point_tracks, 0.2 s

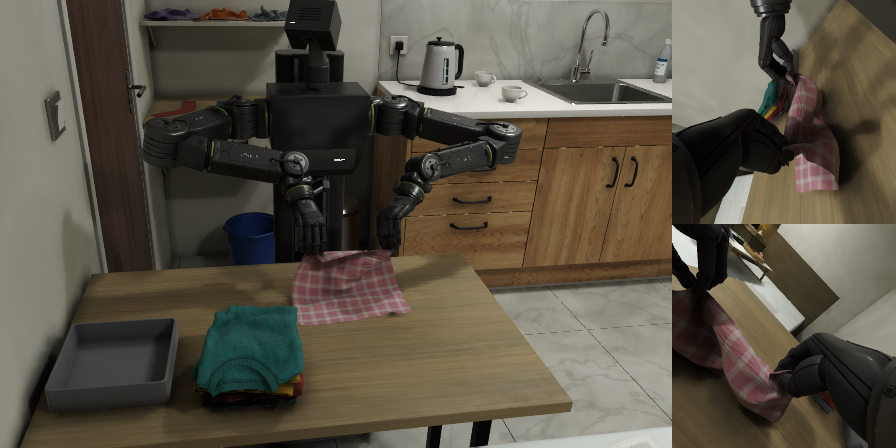R -43 60 1339, 6 98 21, 37 17 -91, 0, tips 13 42 101, 18 47 105, 3 46 104, -11 42 102, -24 45 92. L 123 49 1373, -1 100 9, 77 -5 64, 0, tips 14 -39 102, 16 -50 106, 3 -44 104, -11 -41 102, -23 -43 92. Base. Camera 1489, 2 -91 -42
0: (312.3, 197.3, 1.314)
1: (314.6, 248.8, 1.348)
2: (317.6, 250.6, 1.330)
3: (0.013, 0.042, 0.101)
4: (0.018, 0.047, 0.105)
5: (0.003, 0.046, 0.104)
6: (-0.011, 0.042, 0.102)
7: (-0.024, 0.045, 0.092)
10: (389.3, 192.3, 1.362)
11: (391.1, 243.9, 1.379)
12: (385.0, 244.5, 1.366)
13: (0.014, -0.039, 0.102)
14: (0.016, -0.050, 0.106)
15: (0.003, -0.044, 0.104)
16: (-0.011, -0.041, 0.102)
17: (-0.023, -0.043, 0.092)
base: (0.000, 0.000, 0.000)

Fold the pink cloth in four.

0: (312.6, 200.6, 1.304)
1: (314.8, 252.4, 1.338)
2: (317.8, 254.3, 1.320)
3: (0.017, 0.063, 0.088)
4: (0.017, 0.031, 0.097)
5: (0.004, 0.041, 0.101)
10: (391.1, 195.3, 1.350)
11: (392.0, 247.2, 1.370)
12: (385.7, 247.8, 1.357)
13: (0.017, -0.063, 0.088)
14: (0.017, -0.030, 0.097)
15: (0.004, -0.039, 0.101)
16: (-0.011, -0.042, 0.102)
